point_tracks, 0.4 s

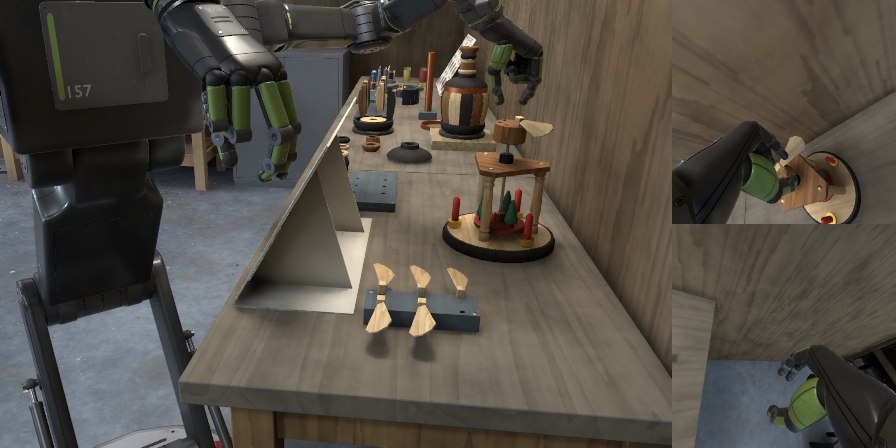R -79 -60 549, 0 93 36, 75 24 -62, 45, tips 15 17 124, 24 77 126, 6 77 125, -10 40 66, -22 40 59. L 302 -217 1018, 1 87 49, -100 3 -2, 13, tips 15 -27 124, 15 -66 126, 7 -44 74, -10 -40 66, -21 -39 60. Base. Camera 464, 1 -93 -36
0: (242.6, 20.9, 0.506)
1: (227.3, 152.2, 0.570)
2: (273.4, 164.6, 0.529)
3: (0.015, 0.017, 0.124)
4: (0.024, 0.077, 0.126)
5: (0.006, 0.077, 0.125)
6: (-0.010, 0.040, 0.066)
7: (-0.022, 0.040, 0.059)
10: (521.2, 23.5, 0.959)
11: (501.7, 96.4, 1.018)
12: (521.2, 96.0, 1.018)
13: (0.015, -0.027, 0.124)
14: (0.015, -0.066, 0.126)
15: (0.007, -0.044, 0.074)
16: (-0.010, -0.040, 0.066)
17: (-0.021, -0.039, 0.060)
base: (0.000, 0.000, 0.000)

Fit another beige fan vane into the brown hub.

0: (243.1, 21.0, 0.506)
1: (227.7, 152.2, 0.570)
2: (273.8, 164.7, 0.529)
5: (0.006, 0.076, 0.125)
6: (-0.010, 0.041, 0.066)
7: (-0.021, 0.040, 0.059)
10: (505.0, 27.6, 0.929)
11: (488.0, 102.4, 0.990)
12: (509.1, 103.2, 0.981)
14: (0.015, -0.067, 0.126)
15: (0.006, -0.044, 0.073)
base: (0.000, 0.000, -0.001)
